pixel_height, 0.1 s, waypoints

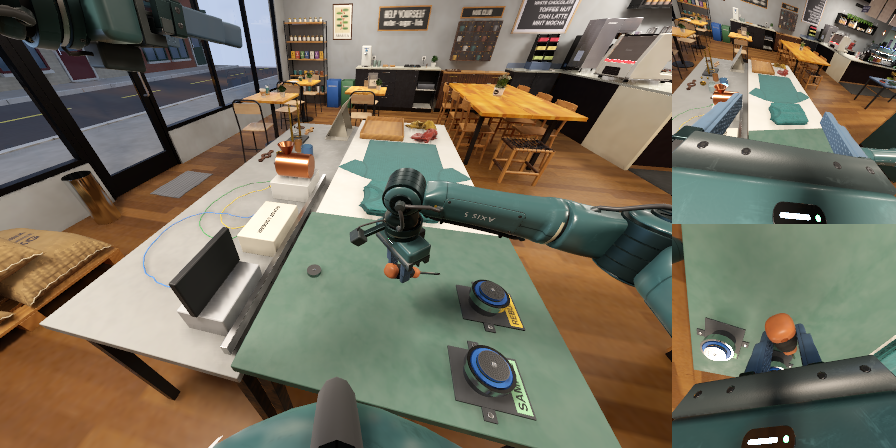R 139 398 341, 14 99 6, -41 0 91, 32. L -175 -5 376, 47 17 87, 88 -1 -47, 110. Base. Camera 570, 0 62 79, 100 0 0

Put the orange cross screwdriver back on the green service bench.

R396281154504483493468 L196035575 B500500500
